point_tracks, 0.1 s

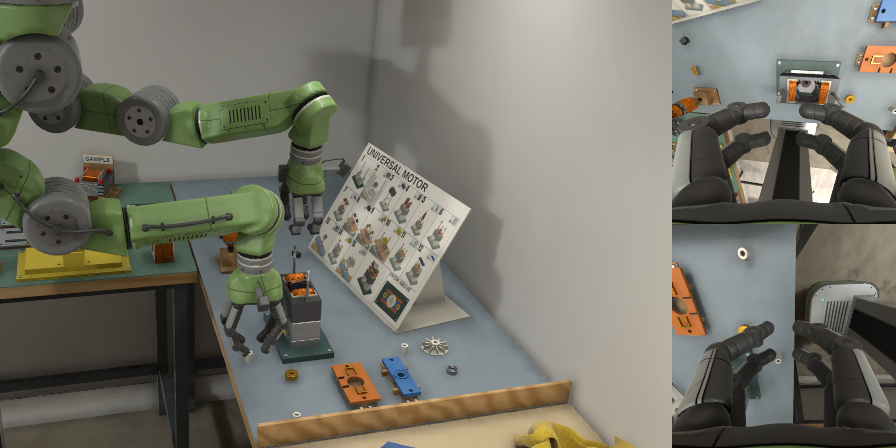R -146 207 1432, -6 91 41, -95 7 -29, 20, tips 18 -18 146, 18 18 147, -18 18 146, -18 -18 146. L -72 4 1585, -11 84 52, 29 53 -80, 28, tips 19 22 131, 18 -22 130, -18 -22 131, -18 22 131. Base. Camera 1703, 7 -91 -42
0: (253.5, 280.9, 1.382)
1: (263.1, 339.7, 1.438)
2: (240.9, 342.2, 1.426)
3: (0.018, -0.018, 0.146)
4: (0.018, 0.018, 0.147)
5: (-0.018, 0.018, 0.146)
6: (-0.018, -0.018, 0.146)
10: (303.5, 170.7, 1.522)
11: (301.1, 231.5, 1.566)
12: (294.9, 218.3, 1.604)
13: (0.019, 0.022, 0.131)
14: (0.018, -0.022, 0.130)
15: (-0.018, -0.022, 0.131)
16: (-0.018, 0.022, 0.131)
base: (0.000, 0.000, 0.000)

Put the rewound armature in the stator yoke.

0: (253.4, 280.9, 1.383)
1: (263.2, 339.7, 1.438)
2: (240.7, 342.2, 1.426)
3: (0.019, -0.018, 0.147)
4: (0.018, 0.017, 0.146)
5: (-0.018, 0.017, 0.146)
6: (-0.018, -0.018, 0.147)
10: (303.6, 171.1, 1.523)
11: (301.2, 232.2, 1.566)
12: (294.7, 218.2, 1.606)
13: (0.019, 0.025, 0.134)
14: (0.018, -0.025, 0.133)
15: (-0.018, -0.025, 0.133)
16: (-0.018, 0.025, 0.134)
